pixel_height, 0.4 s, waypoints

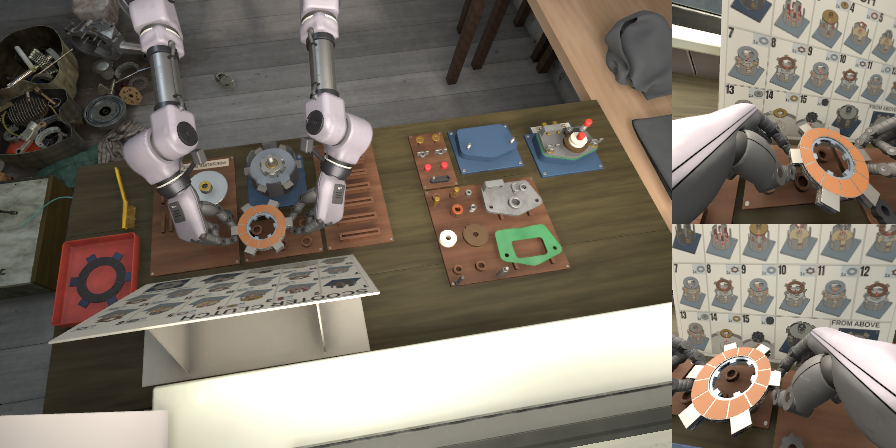R -226 763 330, 56 83 6, -2 8 -100, 6, tips 14 30 124, 22 59 125, 5 44 64, -12 41 57, -27 39 52. L -90 765 353, -70 70 -14, -31 -12 94, 6, tips 14 -31 124, 22 -59 125, 5 -43 64, -12 -41 56, -28 -39 52. Base. Camera 814, 0 91 42, 100 0 0

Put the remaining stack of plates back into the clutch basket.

R226211102503500483494t503516495i499485495m500501499r500501500l500501499 L293201100497500511494t503483494i498517493m500499499r500498499l500499499 B500500500
